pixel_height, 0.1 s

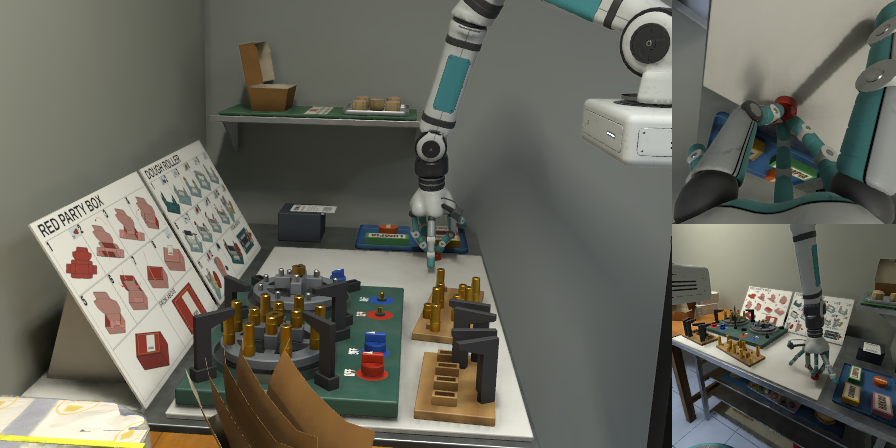R 237 485 1796, 9 98 18, -89 0 45, 8, tips 0 -14 147, 112 -36 129, 6 9 147, -7 9 147, -113 -36 129. Base. Camera 525, 0 24 97, 100 -2 0

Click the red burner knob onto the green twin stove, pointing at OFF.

R432245042500500500496t500528480i495502504m487482484r515481483l506502505 B500500500
